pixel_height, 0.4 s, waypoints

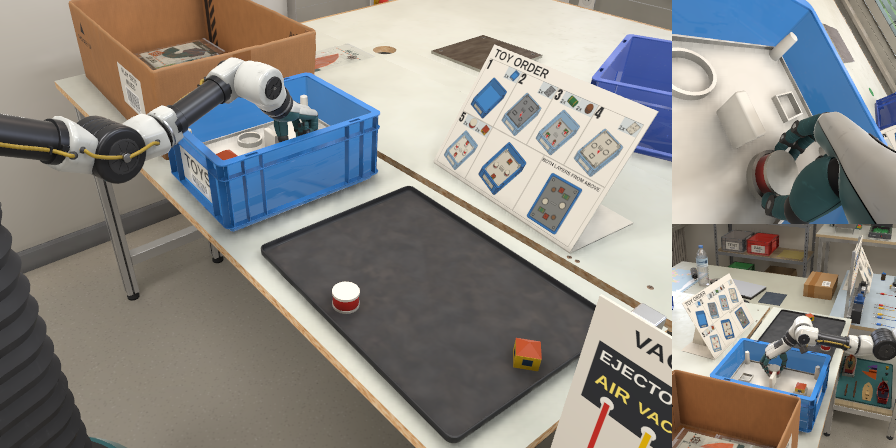R -90 648 1188, 14 99 -5, 41 -1 91, 44, tips 16 17 124, 25 76 126, 5 75 125, -10 43 56, -22 42 51. Base. Camera 746, 0 58 82, 100 1 0

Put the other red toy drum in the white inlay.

R296150099500500500516t500493500i499509500m500510500r500498507l501498507 B500500500
